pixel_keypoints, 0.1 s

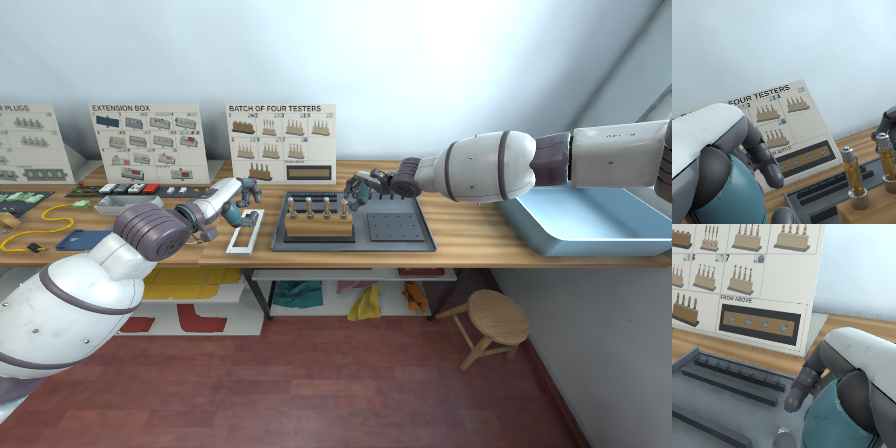R 39 -77 791, -57 62 54, -16 -73 67, 11, tips 24 36 133, 26 81 136, 8 54 92. L -217 -43 624, 39 25 89, -7 97 -24, 10, tips 24 -36 133, 26 -80 135, 9 -54 93. Base. Head 0 45. Camera 545, 0 -71 -71

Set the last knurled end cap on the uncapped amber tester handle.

R535435499511471502511463502t500501500i500500500m500500500 L385451501421485499422466502t500500500i500500500m500500500 B500500500
